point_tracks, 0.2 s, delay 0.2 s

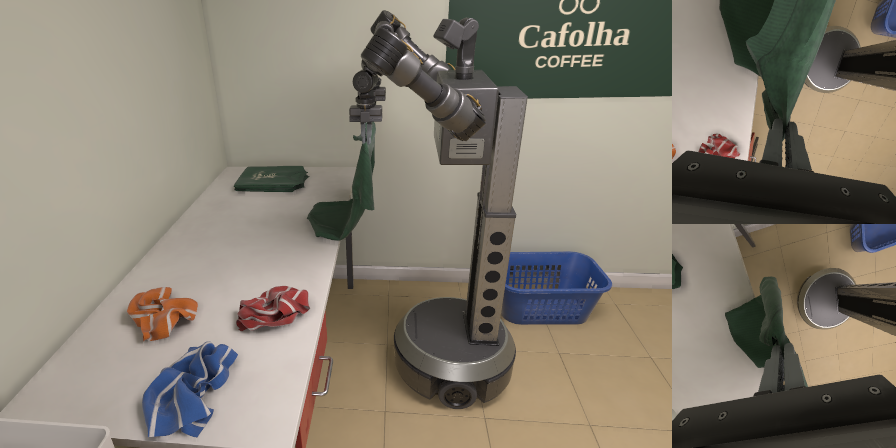R 149 -440 1921, 4 89 46, 99 3 -14, 4. L 108 -296 1647, 5 89 46, 99 2 -14, 6. Base. Camera 1723, -4 -89 -46
0: (370.8, 87.1, 1.865)
1: (368.1, 116.7, 1.922)
2: (373.9, 116.7, 1.919)
10: (364.8, 105.7, 1.592)
11: (369.1, 139.6, 1.645)
12: (361.8, 139.6, 1.649)
base: (0.000, 0.000, 0.000)

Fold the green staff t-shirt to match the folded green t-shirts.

0: (374.5, 100.6, 1.874)
1: (372.1, 129.7, 1.931)
2: (376.9, 129.7, 1.928)
10: (369.1, 121.7, 1.598)
11: (373.4, 155.0, 1.651)
12: (365.8, 155.0, 1.655)
